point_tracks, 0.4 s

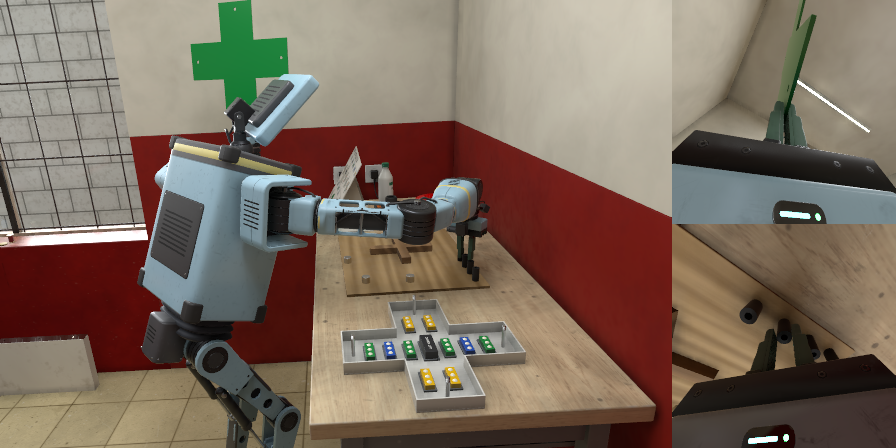R 401 95 1504, 5 95 31, 77 16 -61, 22. L -319 -417 1787, -2 -97 -25, -32 24 -91, 4. Base. Camera 635, -5 -95 -32
0: (466.0, 216.8, 1.467)
1: (458.3, 252.4, 1.517)
2: (471.0, 255.1, 1.491)
10: (250.2, 142.5, 1.817)
11: (246.6, 109.6, 1.776)
12: (249.8, 109.5, 1.798)
base: (0.000, 0.000, 0.000)

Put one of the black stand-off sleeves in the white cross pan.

0: (466.3, 214.4, 1.463)
1: (461.9, 250.8, 1.507)
2: (467.9, 252.1, 1.495)
10: (250.1, 142.2, 1.817)
11: (246.8, 109.3, 1.777)
12: (249.5, 109.2, 1.796)
